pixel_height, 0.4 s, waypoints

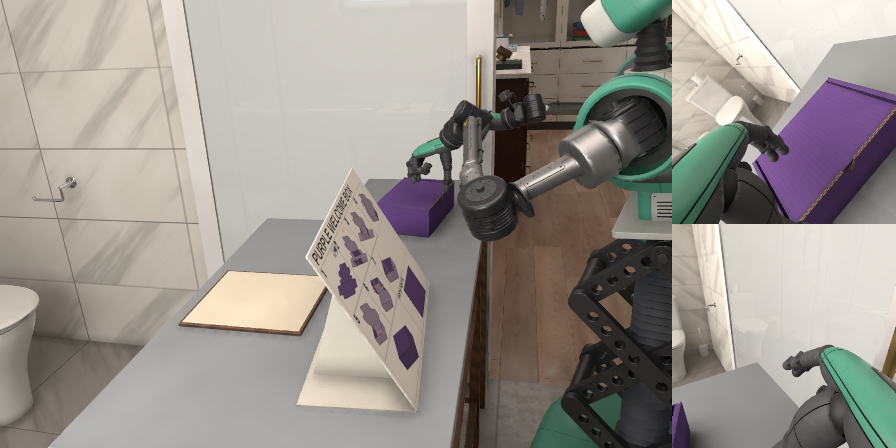R 328 499 1777, -67 74 -5, -38 -29 88, 96, tips 15 -12 123, 24 106 124, 6 106 125, -10 40 66, -21 39 60. L 198 516 1505, -8 99 7, 72 11 -68, 74, tips 15 -2 125, 24 -91 125, 6 -91 125, -10 -40 66, -22 -39 60. Base. Camera 645, -3 38 93, 100 8 0

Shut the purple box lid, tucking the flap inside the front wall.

R462143146500500500500t500500501i500500500m500500500r500500499l500500500 L422173176504523503501t500500500i500500500m500500500r500500500l500500500 B500500500
